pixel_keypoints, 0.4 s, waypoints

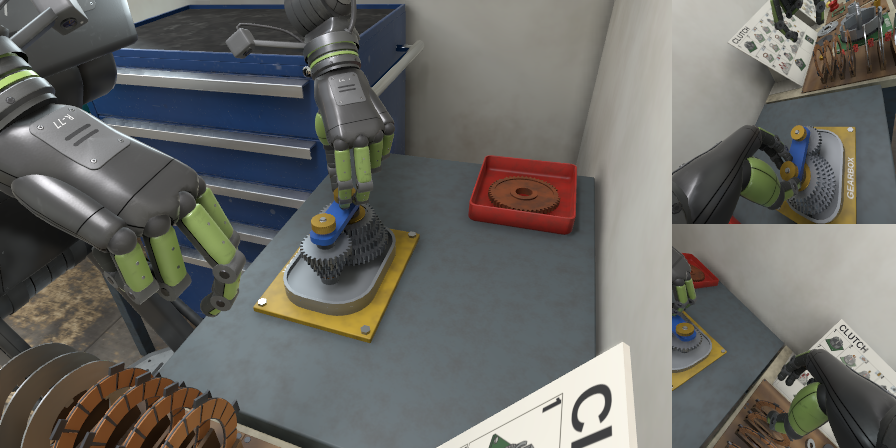R -113 44 336, 9 81 57, 97 7 -24, 44, tips 15 17 125, 24 76 126, 6 76 125, -10 40 66, -22 39 60. L 13 -41 582, 8 82 57, -30 -52 80, 21, tips 20 -28 124, 24 -65 125, 6 -62 124, -10 -43 56, -22 -42 51. Base. Camera 410, -8 -82 -57

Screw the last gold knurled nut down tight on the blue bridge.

R281357499299584501385598498t500500500i500501500m500501500r500500500l500500500 L502307498493436505525463492t496509500i500490500m500488500r500501504l500501503 B500500500
